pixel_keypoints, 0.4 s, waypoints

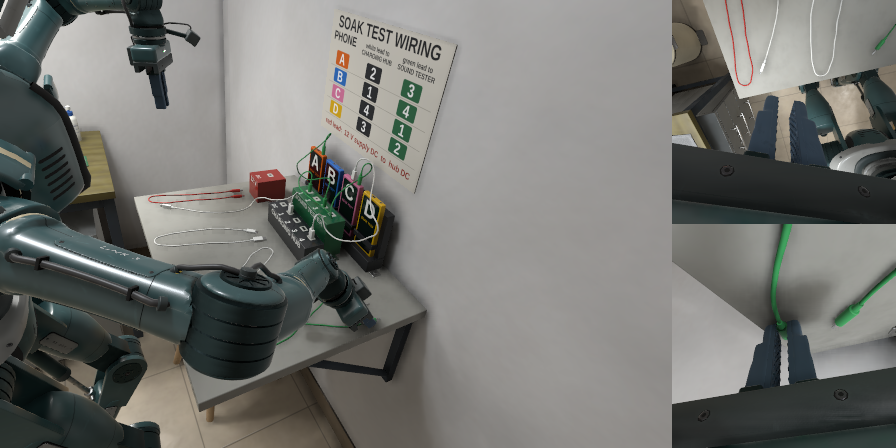R 66 198 791, 48 57 67, -39 -55 74, 8. L -391 -275 851, -6 83 56, 9 56 -82, 13. Base. Camera 606, 14 -82 -55

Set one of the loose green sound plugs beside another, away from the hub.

R503602500535651493525628507 L315230500 B500500500
